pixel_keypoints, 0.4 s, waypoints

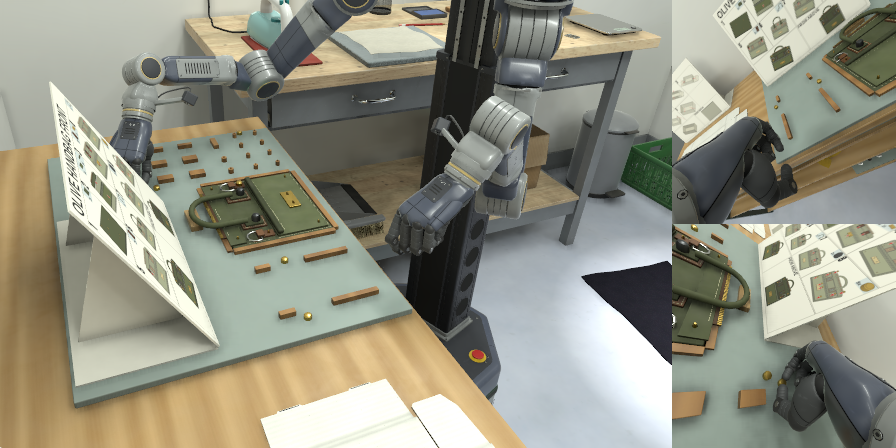R -393 -70 1226, -5 85 52, -10 51 -85, 1, tips 18 34 107, 18 57 108, 7 43 66, -10 41 58, -21 39 53. L 128 45 975, -4 84 55, 87 -23 43, 11, tips 18 -29 106, 17 -66 108, 6 -44 74, -9 -40 66, -21 -39 59. Base. Camera 640, 4 -84 -55

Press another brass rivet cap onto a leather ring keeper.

R298345488306426486303431490t501514492i503486492m500501497r499501498l500501499 L587444500587535501569544499t500500500i500500500m500500500r500500500l500500500 B500500500
